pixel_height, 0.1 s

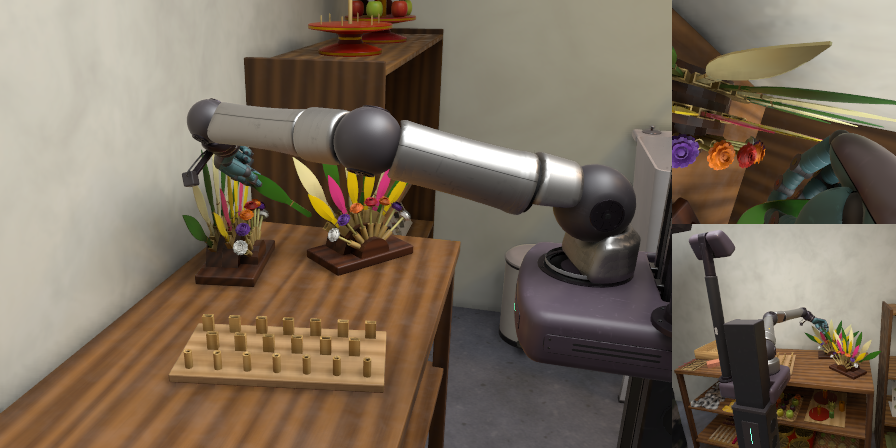R -170 400 1312, 64 66 40, -62 12 78, 0, tips 18 41 123, 22 55 123, 2 50 119, -10 40 67, -22 39 60. Base. Camera 619, 0 35 94, 100 1 0

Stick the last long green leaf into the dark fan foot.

R258182212494494497500t499519491i498490495m502493495r500500500l500500500 B500500500
